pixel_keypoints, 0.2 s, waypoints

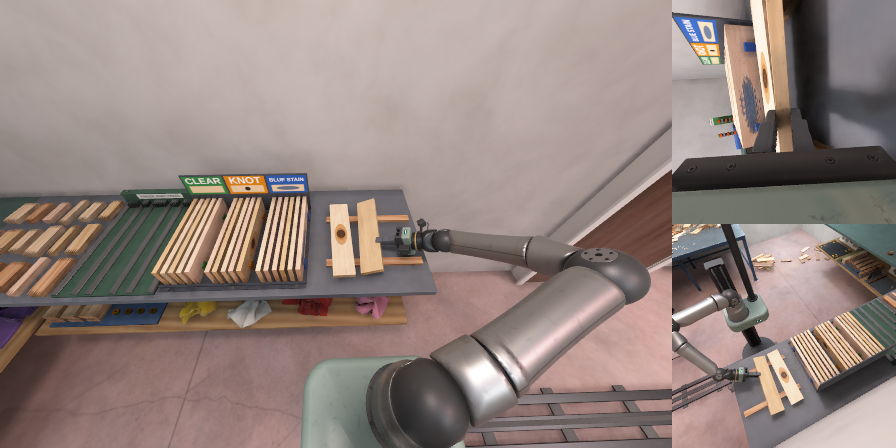R 165 67 856, -87 6 49, 42 61 67, 16. Base. Camera 737, 0 -67 -74

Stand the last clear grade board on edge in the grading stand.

R574514463541516481543520469 B500500500
